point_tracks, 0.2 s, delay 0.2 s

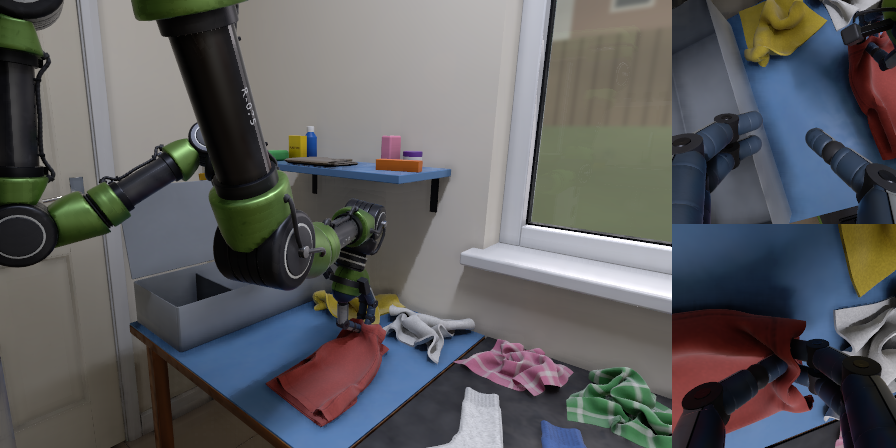R 50 219 897, 18 89 43, 67 -43 61, 0, tips 0 -5 141, 12 7 144, -12 7 144. L -155 44 896, 32 76 56, 37 44 -82, 36, tips 0 27 145, 12 -26 147, -12 -26 147. Base. Camera 467, 1 -98 -22
0: (348.7, 278.8, 0.846)
1: (355.2, 327.9, 0.891)
2: (361.2, 322.5, 0.903)
3: (0.000, -0.005, 0.141)
4: (0.012, 0.007, 0.144)
5: (-0.012, 0.007, 0.144)
10: (237.2, 199.0, 0.828)
11: (265.6, 250.3, 0.873)
12: (259.5, 237.6, 0.919)
13: (0.000, 0.027, 0.145)
14: (0.012, -0.026, 0.147)
15: (-0.012, -0.026, 0.147)
base: (0.000, 0.000, 0.000)

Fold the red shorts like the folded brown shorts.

0: (328.8, 274.4, 0.795)
1: (345.6, 317.5, 0.859)
2: (351.4, 310.4, 0.868)
3: (0.000, 0.014, 0.129)
4: (0.012, -0.010, 0.135)
5: (-0.012, -0.010, 0.135)
10: (237.2, 199.1, 0.828)
11: (265.5, 250.3, 0.873)
12: (259.4, 237.6, 0.918)
13: (0.000, 0.028, 0.145)
14: (0.012, -0.027, 0.147)
15: (-0.012, -0.027, 0.147)
